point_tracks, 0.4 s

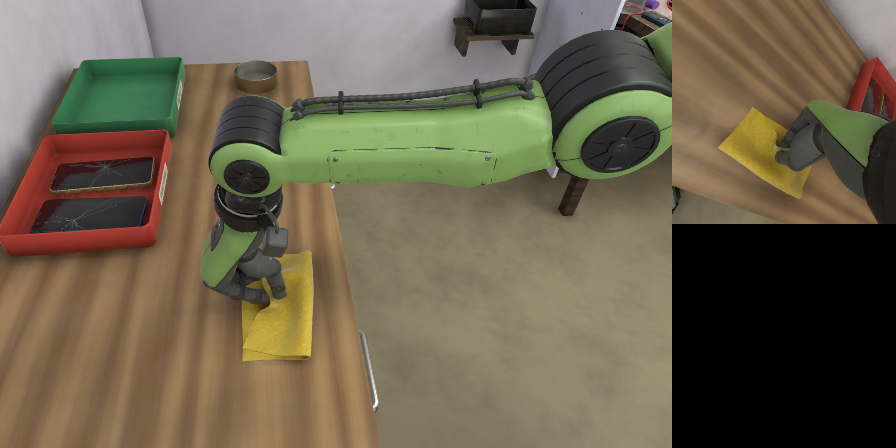R -77 82 615, 45 52 73, -89 35 30, 0, tips 15 40 124, 17 54 125, 6 45 66, -10 43 57. Camera 507, 2 -73 -68
0: (206.7, 242.4, 0.527)
1: (277.4, 289.6, 0.612)
2: (263.0, 294.8, 0.618)
3: (0.015, 0.040, 0.124)
4: (0.017, 0.054, 0.125)
5: (0.006, 0.045, 0.066)
6: (-0.010, 0.043, 0.057)

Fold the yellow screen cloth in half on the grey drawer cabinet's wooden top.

0: (206.5, 243.7, 0.528)
1: (277.3, 290.5, 0.613)
2: (262.5, 295.8, 0.619)
3: (0.015, 0.044, 0.123)
4: (0.017, 0.050, 0.123)
5: (0.006, 0.045, 0.065)
